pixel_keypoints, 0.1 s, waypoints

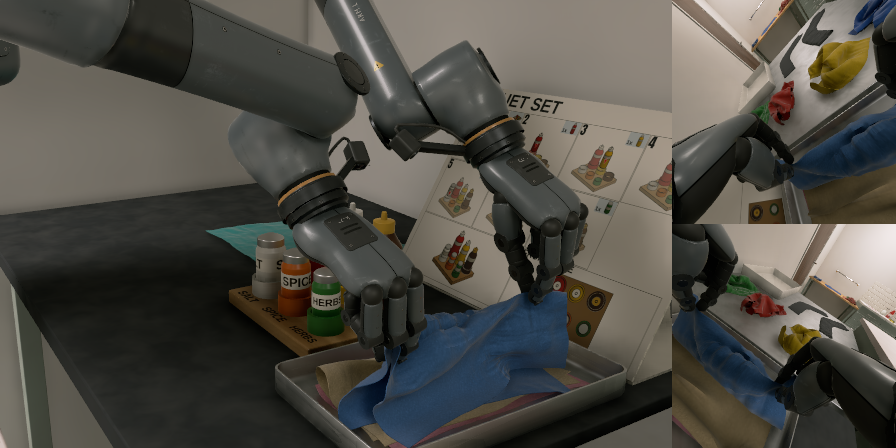R 47 114 706, 12 93 34, 63 19 -75, 0, tips 16 41 122, 24 54 123, 6 45 63, -14 43 56. L 201 63 785, 10 92 37, -64 -22 74, 0, tips 16 -39 123, 24 -54 124, 6 -45 63, -14 -43 56. Base. Camera 390, 1 -96 -28

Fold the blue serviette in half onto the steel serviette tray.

R538479474552661478568670477t503515494i499486494m500500500r500500500 L696382474698550476714557474t502493497i500507497m500501501r500501500 B500500499
